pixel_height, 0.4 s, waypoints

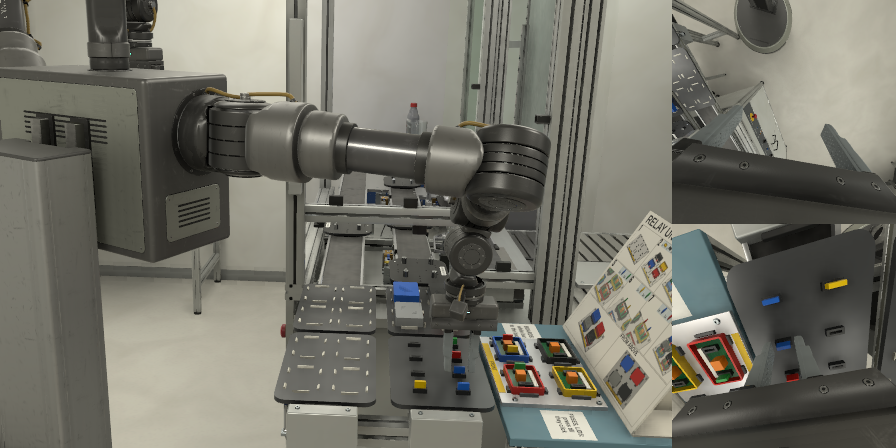R 227 555 1128, 0 100 0, -100 0 6, 30. L -433 161 1590, 0 100 0, -84 0 54, 110. Base. Camera 598, 1 26 97, 100 -2 0

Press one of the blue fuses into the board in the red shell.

R459365038500500500500 L139102437 B500500500
